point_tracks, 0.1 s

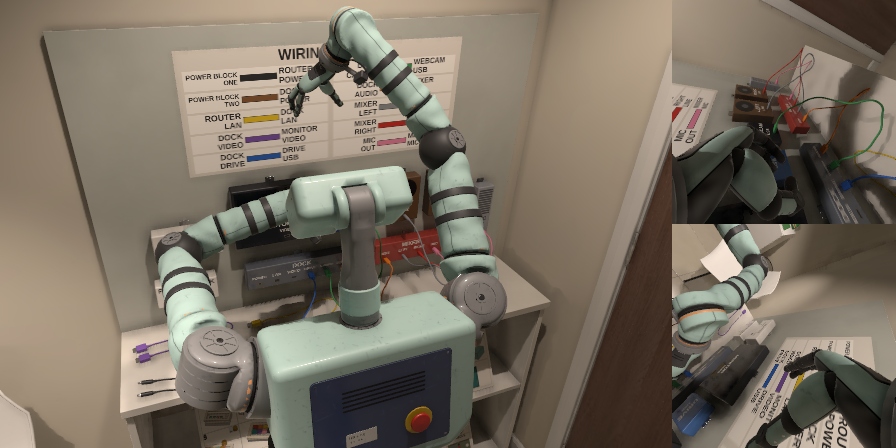R -41 -260 1099, 12 48 87, -98 19 3, 81, tips 13 -10 103, 18 89 104, 3 90 105. L -33 27 1259, -29 56 78, -82 27 -51, 11, tips 14 -22 91, 15 -56 92, 5 -36 62. Base. Camera 921, 1 -88 -48
0: (307.5, 65.3, 0.995)
1: (338.7, 102.0, 1.097)
2: (294.4, 110.7, 1.100)
3: (0.013, -0.010, 0.103)
4: (0.018, 0.089, 0.104)
5: (0.003, 0.090, 0.105)
10: (335.9, 206.0, 1.166)
11: (317.0, 235.4, 1.251)
12: (327.2, 231.8, 1.267)
13: (0.014, -0.022, 0.091)
14: (0.015, -0.056, 0.092)
15: (0.005, -0.036, 0.062)
base: (0.000, 0.000, 0.000)

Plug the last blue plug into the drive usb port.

0: (307.9, 65.3, 0.995)
1: (339.1, 102.0, 1.097)
2: (294.7, 110.7, 1.100)
10: (328.6, 207.4, 1.159)
11: (309.1, 237.0, 1.242)
12: (318.8, 233.3, 1.259)
13: (0.015, -0.023, 0.091)
14: (0.014, -0.055, 0.092)
